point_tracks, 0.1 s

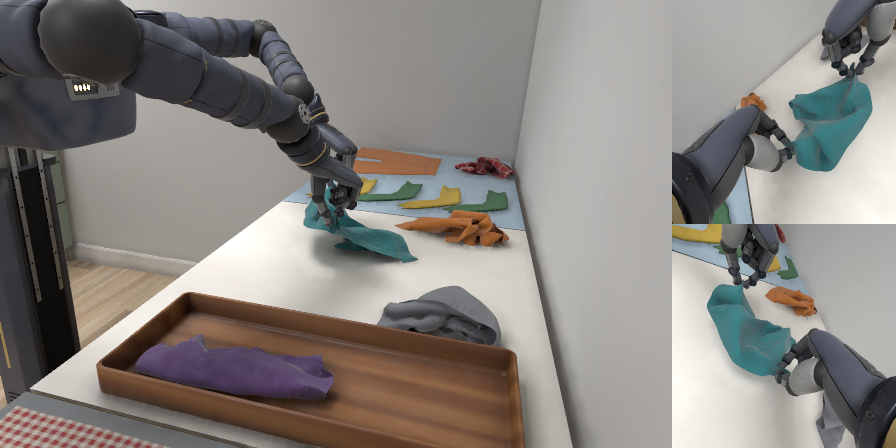R -7 -9 905, -3 92 39, 80 -21 56, 0, tips 15 40 123, 17 55 124, 7 45 63, -10 43 56, -22 42 51. L -1 -82 1075, -4 97 25, -91 -13 39, 0, tips 16 -40 123, 17 -55 124, 7 -45 63, -10 -43 56, -22 -42 51. Base. Camera 401, 4 -94 -34
0: (333.1, 154.2, 0.859)
1: (326.8, 219.2, 0.900)
2: (335.6, 217.0, 0.911)
3: (0.015, 0.040, 0.123)
4: (0.017, 0.055, 0.124)
5: (0.007, 0.045, 0.063)
6: (-0.010, 0.043, 0.056)
7: (-0.022, 0.042, 0.051)
10: (336.4, 129.0, 1.045)
11: (330.3, 184.6, 1.078)
12: (338.7, 185.5, 1.071)
13: (0.016, -0.040, 0.123)
14: (0.017, -0.055, 0.124)
15: (0.007, -0.045, 0.063)
16: (-0.010, -0.043, 0.056)
17: (-0.022, -0.042, 0.051)
base: (0.000, 0.000, 0.000)

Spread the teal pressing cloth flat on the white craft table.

0: (331.5, 143.8, 0.843)
1: (325.5, 210.2, 0.886)
2: (335.1, 208.3, 0.895)
3: (0.017, 0.053, 0.118)
4: (0.019, 0.043, 0.120)
6: (-0.011, 0.043, 0.055)
7: (-0.021, 0.041, 0.052)
10: (340.4, 121.1, 1.039)
11: (334.6, 177.3, 1.072)
12: (343.1, 178.1, 1.065)
13: (0.017, -0.052, 0.119)
14: (0.019, -0.042, 0.119)
16: (-0.011, -0.044, 0.056)
base: (0.000, 0.000, 0.001)
